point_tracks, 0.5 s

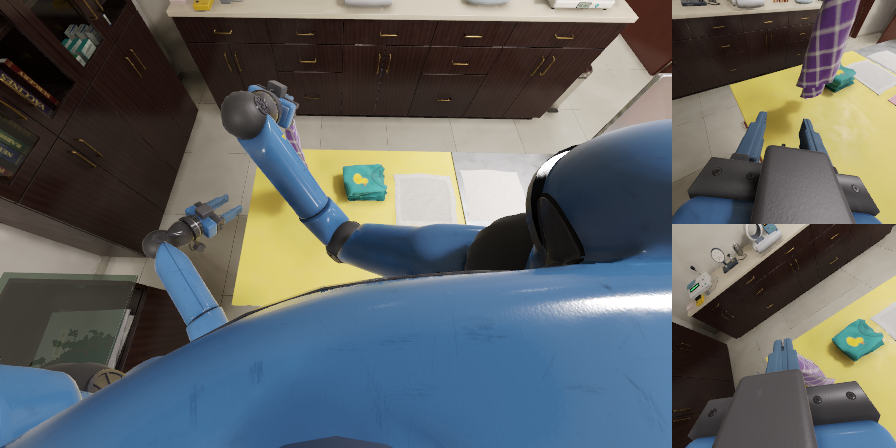R -120 -298 606, 15 -52 84, 91 40 9, 2. L -329 -61 783, 50 -51 70, 80 58 -15, 48. Base. Camera 1740, 0 -40 -91
0: (267.1, 107.1, 0.505)
1: (281.5, 98.6, 0.605)
2: (289.7, 102.5, 0.607)
10: (196.4, 223.0, 0.699)
11: (238.4, 209.8, 0.778)
12: (222.5, 197.5, 0.788)
base: (0.000, 0.000, 0.000)

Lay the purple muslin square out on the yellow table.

0: (266.6, 98.5, 0.500)
1: (279.1, 95.9, 0.605)
2: (286.0, 101.5, 0.609)
10: (205.4, 223.3, 0.695)
11: (245.0, 207.8, 0.776)
12: (227.8, 197.4, 0.787)
base: (0.000, 0.000, 0.001)
